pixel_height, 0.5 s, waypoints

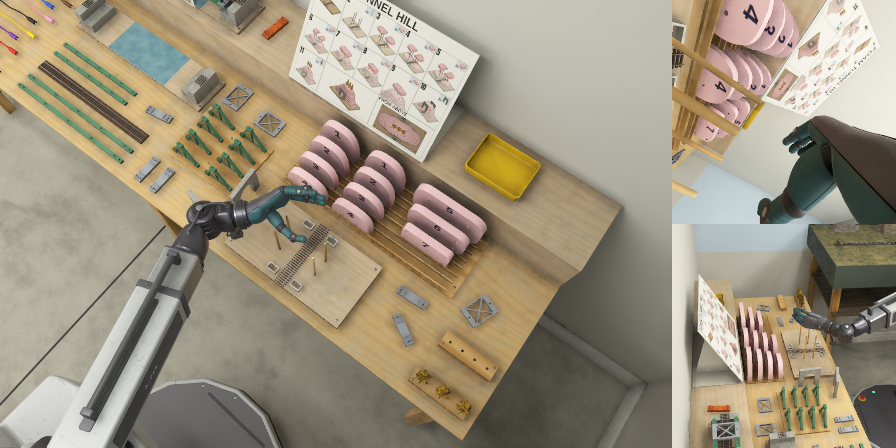R -52 1177 462, 89 3 -46, 46 -10 88, 77, tips 15 1 122, 21 95 122, 4 91 123, -12 95 120, -28 93 103. Base. Camera 1386, 0 93 36, 100 0 0

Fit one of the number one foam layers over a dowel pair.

R320166179520495536468t500515500i500482502m500483500r500480500l501485504 B500500500
